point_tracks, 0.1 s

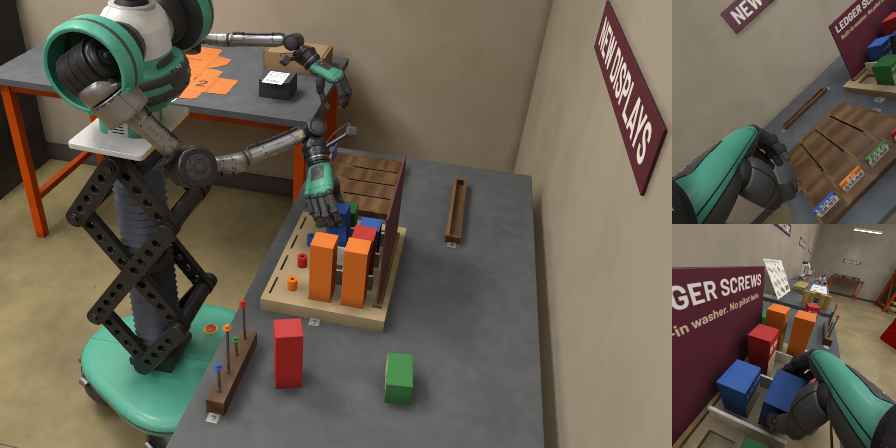R 10 -20 1633, 39 84 36, -20 47 -86, 47, tips 15 15 124, 21 77 125, 4 77 125, -12 77 121, -28 73 109. L -4 -356 1999, 17 87 46, -89 -6 45, 28, tips 15 -25 124, 21 -68 125, 4 -68 125, -12 -69 122, -28 -71 110. Base. Camera 1804, 5 -83 -56
0: (319.5, 172.4, 1.589)
1: (341.8, 208.9, 1.662)
2: (336.4, 221.3, 1.604)
3: (0.015, 0.015, 0.124)
4: (0.021, 0.077, 0.125)
5: (0.004, 0.077, 0.125)
6: (-0.012, 0.077, 0.121)
7: (-0.028, 0.073, 0.109)
10: (326.5, 65.4, 1.944)
11: (326.6, 104.6, 2.010)
12: (340.9, 104.3, 1.989)
13: (0.015, -0.025, 0.124)
14: (0.021, -0.068, 0.125)
15: (0.004, -0.068, 0.125)
16: (-0.012, -0.069, 0.122)
17: (-0.028, -0.071, 0.110)
base: (0.000, 0.000, 0.000)

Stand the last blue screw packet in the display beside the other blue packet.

0: (319.5, 174.3, 1.588)
1: (341.2, 211.9, 1.655)
2: (337.1, 221.8, 1.610)
3: (0.017, 0.037, 0.120)
4: (0.020, 0.065, 0.123)
5: (0.004, 0.072, 0.124)
6: (-0.013, 0.074, 0.121)
7: (-0.028, 0.074, 0.109)
10: (326.4, 65.4, 1.943)
11: (326.5, 104.6, 2.010)
12: (340.8, 104.3, 1.988)
13: (0.016, -0.025, 0.124)
15: (0.004, -0.068, 0.126)
